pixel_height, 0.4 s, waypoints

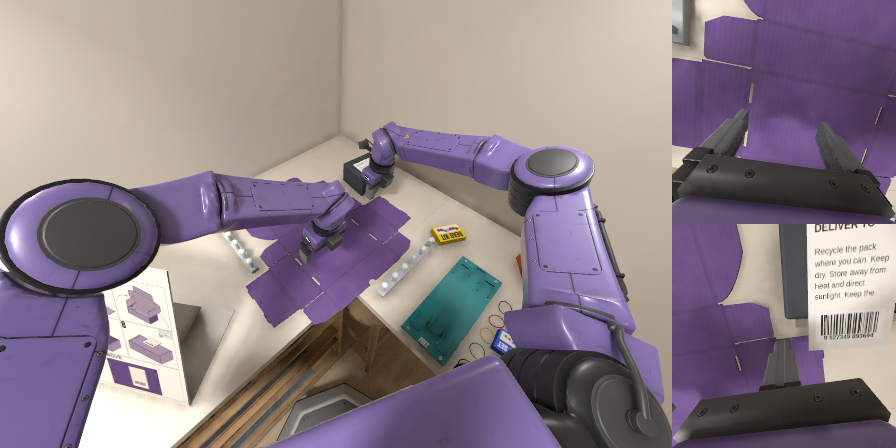R 110 542 578, -11 99 13, 75 0 66, 0. L -40 542 369, -14 98 16, 75 0 66, 94. Base. Head -18 50. Camera 591, 0 77 64, 100 0 0

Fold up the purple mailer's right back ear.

R366193043500501500500 L320250035 B500500500 E500500
